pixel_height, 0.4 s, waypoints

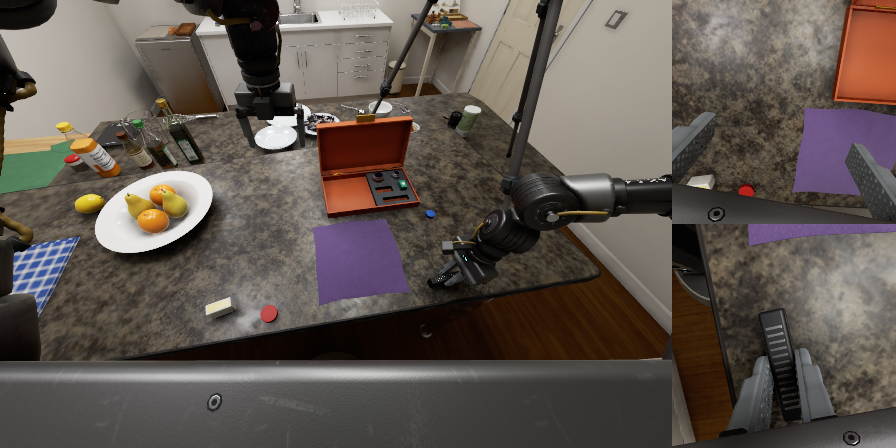R 299 572 237, -20 98 -5, -23 1 97, 20. L -141 319 476, 0 100 0, 100 0 0, 110. Base. Head 0 54. Camera 601, 0 81 59, 100 0 0

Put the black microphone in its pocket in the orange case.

R448275039500500500480 L276140282 B500500500
